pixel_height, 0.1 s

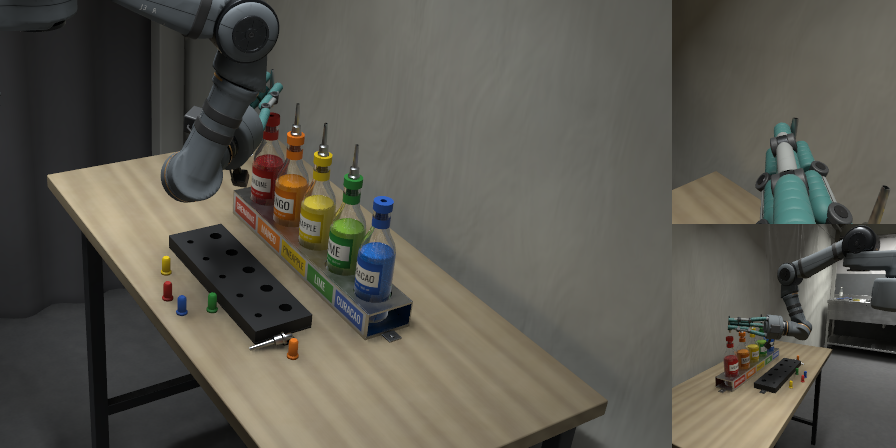R -63 617 1552, 31 -12 94, 53 -80 -28, 15. Camera 883, 4 49 87, 100 -9 0

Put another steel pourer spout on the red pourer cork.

R267087264500500500492
